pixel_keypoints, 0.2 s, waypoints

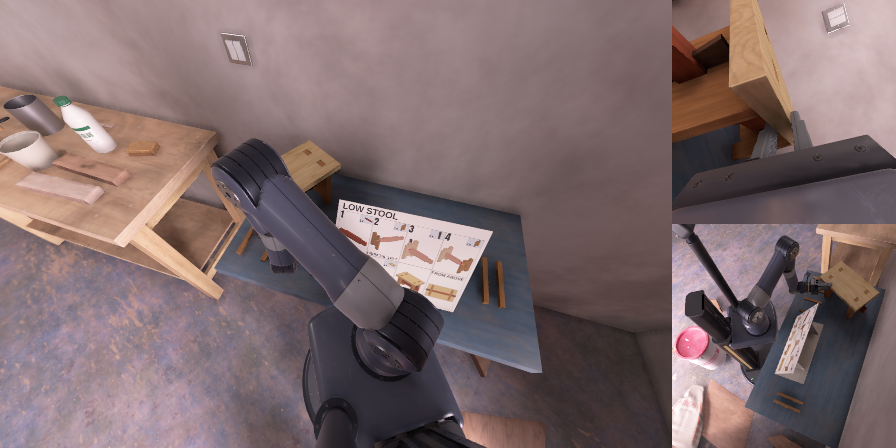R -154 -86 793, -4 -85 53, 2 -53 -85, 22. Base. Camera 806, 0 -55 -83

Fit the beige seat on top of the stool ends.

R451508502454464493453455504 B500500500
